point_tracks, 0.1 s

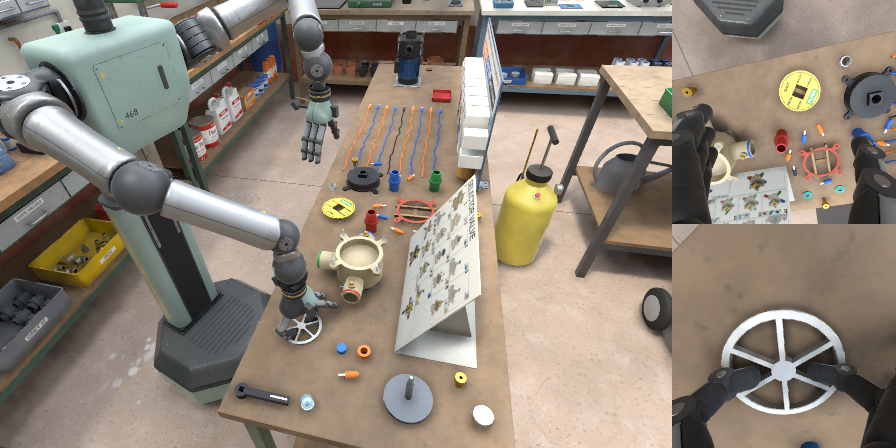R -90 270 1000, 6 75 65, 70 -50 51, 40, tips 0 -30 129, 23 103 129, 0 28 131, -23 103 129. L -36 -238 1151, 5 76 65, 50 -58 64, 126, tips 0 76 145, 23 -74 147, 0 -74 147, -23 -74 147. Base. Camera 857, -5 -76 -65
0: (295.1, 297.0, 0.922)
1: (292.2, 332.9, 0.985)
2: (309.2, 318.4, 1.016)
3: (0.000, -0.030, 0.129)
4: (0.023, 0.103, 0.129)
5: (0.000, 0.028, 0.131)
6: (-0.023, 0.103, 0.129)
10: (320.1, 106.4, 1.073)
11: (335.2, 133.8, 1.198)
12: (310.1, 155.7, 1.105)
13: (0.000, 0.076, 0.145)
14: (0.023, -0.074, 0.147)
15: (0.000, -0.074, 0.147)
16: (-0.023, -0.074, 0.147)
base: (0.000, 0.000, 0.000)

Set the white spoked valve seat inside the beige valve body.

0: (294.9, 297.7, 0.923)
1: (293.9, 332.0, 0.989)
2: (307.6, 320.3, 1.014)
3: (0.000, -0.022, 0.129)
5: (0.000, 0.021, 0.131)
10: (320.1, 106.4, 1.073)
11: (335.2, 133.8, 1.198)
12: (310.1, 155.7, 1.104)
